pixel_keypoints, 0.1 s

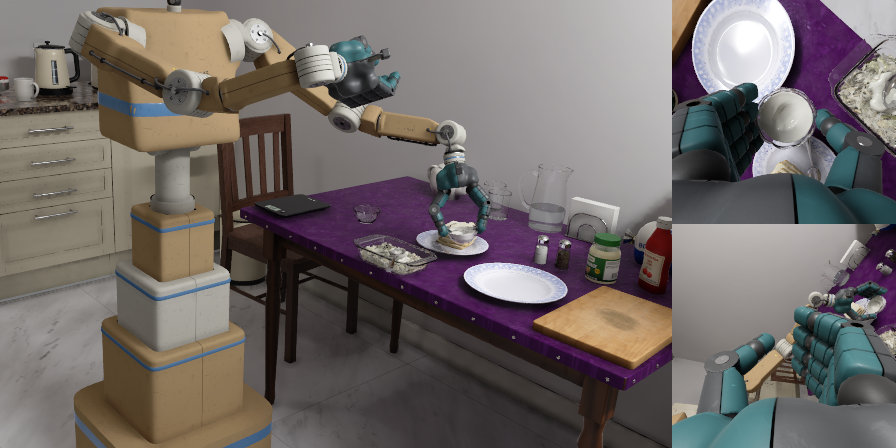R 88 -352 1712, 49 -14 86, 23 97 3, 26, tips 0 -28 180, 43 24 184, 14 24 184, -14 24 184, -43 24 184. L 358 6 2090, 11 99 -11, -99 12 7, 77, tips 0 57 180, 43 -46 184, 14 -46 184, -14 -46 184, -43 -46 184. Camera 765, 6 -95 -32

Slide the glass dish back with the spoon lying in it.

R512269500534259500539284500t500500500i500500500m500500500r500501500l500500500 L619438502609504502638499502t500470496i500513498m500514498r500514498l500513498
